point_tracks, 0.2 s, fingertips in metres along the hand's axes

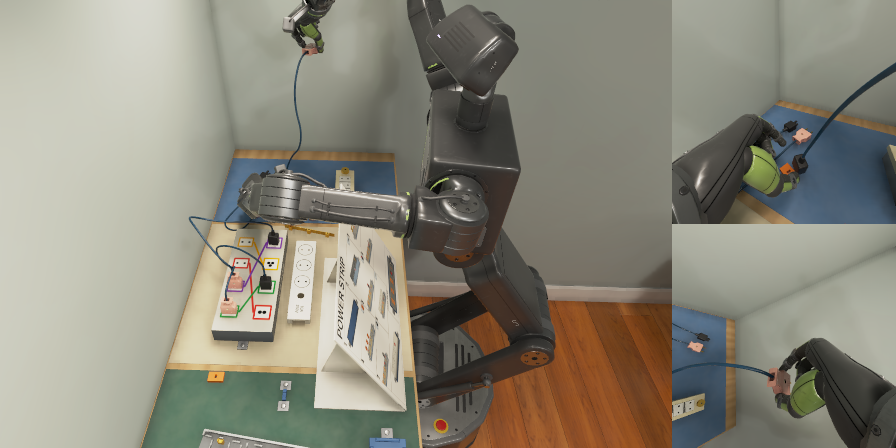R -60 -435 1162, 27 45 85, -73 -49 48, 16, tips 7 26 123, 18 68 126, 7 46 62, -10 43 56, -22 42 50. L -185 -94 1373, 38 19 90, 66 63 -41, 28, tips 15 -17 124, 15 -77 125, 6 -43 75, -10 -40 66, -22 -39 60. Base. Camera 1768, 1 -72 -70
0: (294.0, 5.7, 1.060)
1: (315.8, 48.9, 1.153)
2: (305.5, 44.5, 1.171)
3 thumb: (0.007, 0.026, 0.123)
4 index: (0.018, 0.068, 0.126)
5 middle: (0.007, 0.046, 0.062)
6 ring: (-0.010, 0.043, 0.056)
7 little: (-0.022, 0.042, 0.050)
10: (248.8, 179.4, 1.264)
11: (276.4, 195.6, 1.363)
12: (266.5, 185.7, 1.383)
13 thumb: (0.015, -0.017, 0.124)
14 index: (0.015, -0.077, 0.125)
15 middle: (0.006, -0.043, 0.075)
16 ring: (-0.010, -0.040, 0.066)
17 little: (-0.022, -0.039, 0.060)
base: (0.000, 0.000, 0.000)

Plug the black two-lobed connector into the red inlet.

0: (293.9, 5.7, 1.060)
1: (313.5, 48.0, 1.157)
2: (307.6, 45.4, 1.167)
3 thumb: (0.012, 0.045, 0.119)
4 index: (0.019, 0.048, 0.119)
7 little: (-0.021, 0.042, 0.051)
10: (250.0, 180.4, 1.270)
11: (277.4, 196.4, 1.368)
12: (267.6, 186.5, 1.388)
14 index: (0.015, -0.076, 0.125)
15 middle: (0.006, -0.043, 0.074)
17 little: (-0.021, -0.039, 0.060)
